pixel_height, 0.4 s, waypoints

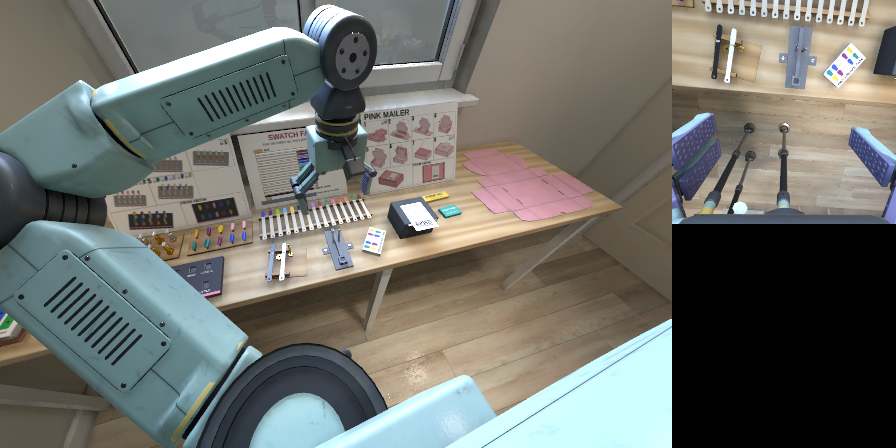R -2 300 341, -2 100 6, 94 0 34, 120. Base. Camera 589, 0 74 67, 100 0 0

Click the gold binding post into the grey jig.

R333232219539508512500 B500500500
